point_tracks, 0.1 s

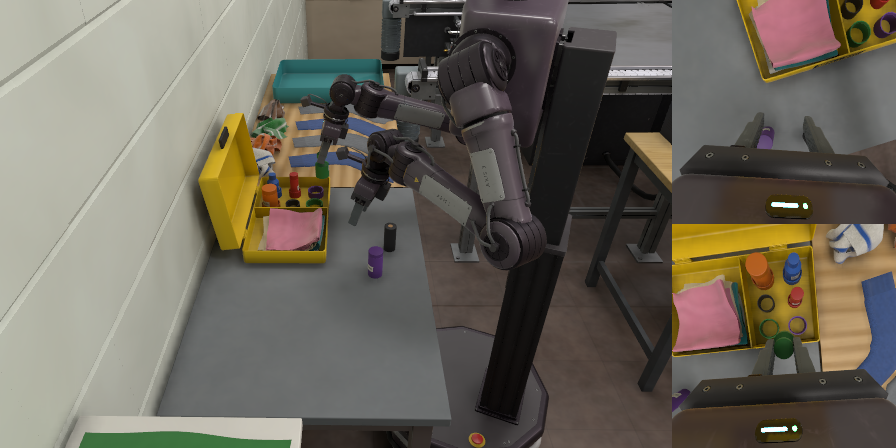R -40 -193 1536, -29 77 58, 5 -59 81, 25. L 56 -27 1322, -26 70 66, 40 -55 74, 56. Base. Camera 905, -2 -81 -59
0: (333.0, 118.3, 1.467)
1: (320.4, 159.1, 1.517)
2: (321.6, 151.4, 1.554)
10: (372.7, 175.0, 1.243)
11: (363.2, 204.0, 1.350)
12: (351.8, 220.5, 1.294)
base: (0.000, 0.000, 0.000)

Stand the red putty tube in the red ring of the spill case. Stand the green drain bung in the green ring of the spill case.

0: (331.7, 119.9, 1.462)
1: (319.1, 160.0, 1.516)
2: (320.1, 153.7, 1.545)
10: (377.6, 178.3, 1.233)
11: (367.6, 207.2, 1.341)
12: (356.4, 224.0, 1.284)
